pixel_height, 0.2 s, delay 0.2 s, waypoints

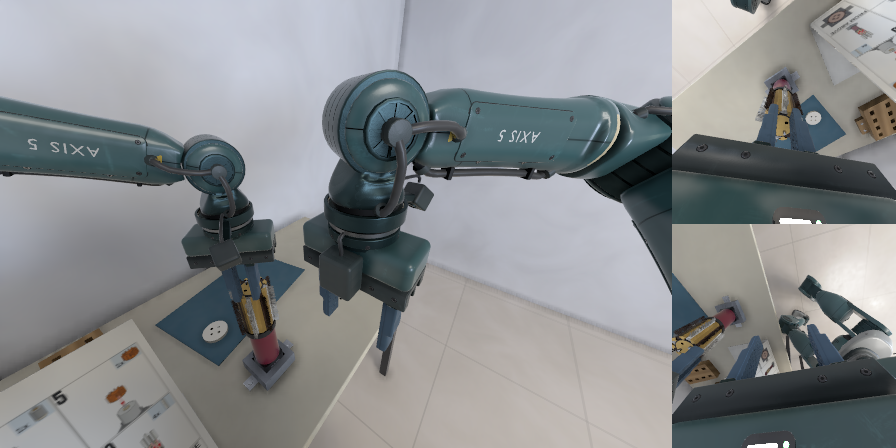R 23 225 174, -1 100 0, 80 1 -60, 64. L -146 277 265, 0 100 -1, -99 0 -15, 18. Base. Head -9 29. Camera 529, 0 49 87, 100 0 0

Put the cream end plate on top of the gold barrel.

R355318304 L245288258500499500500 B500500500
